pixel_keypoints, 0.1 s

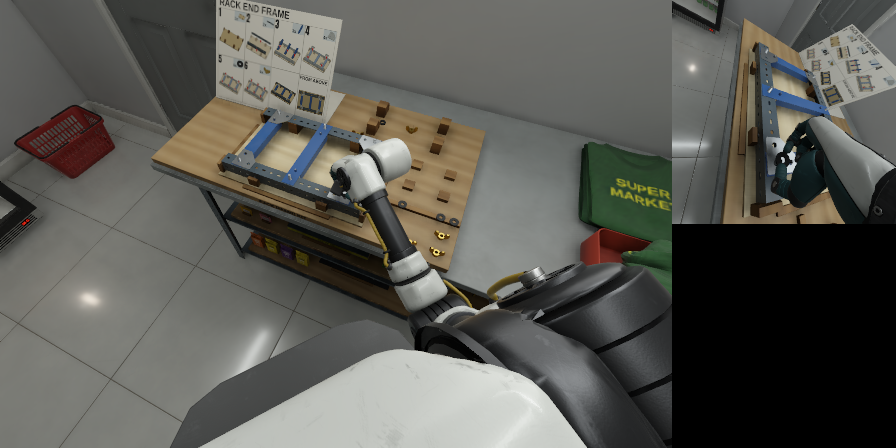R 23 -78 779, 0 53 85, -58 -69 44, 9, tips 18 30 107, 18 62 108, 6 44 64, -10 42 58, -22 42 52. Base. Head -26 57. Camera 709, 0 -54 -84

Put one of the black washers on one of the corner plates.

R509404503510457505506450500t500503498i501495497m500500500r500500500l501499501 B500500500
